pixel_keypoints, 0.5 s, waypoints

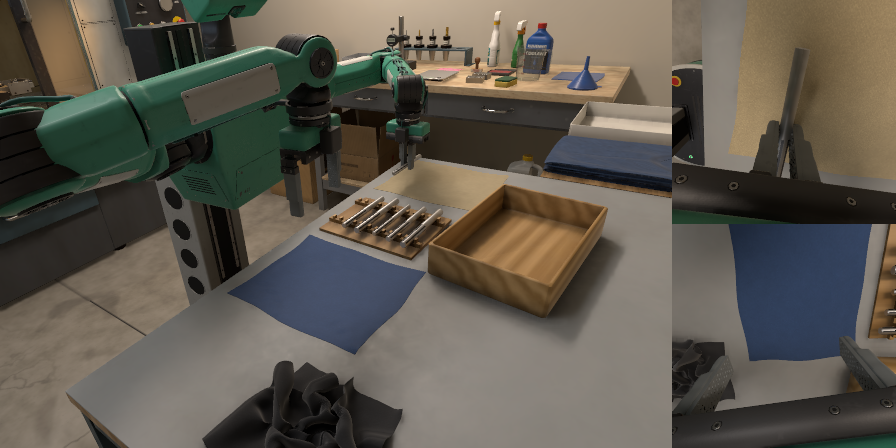R -32 -50 722, 6 88 48, 48 -45 76, 110. L 203 -170 1239, 6 88 47, 81 23 -54, 11. Base. Camera 514, -6 -88 -48

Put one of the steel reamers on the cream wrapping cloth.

R474347500 L578357535581417537575415531
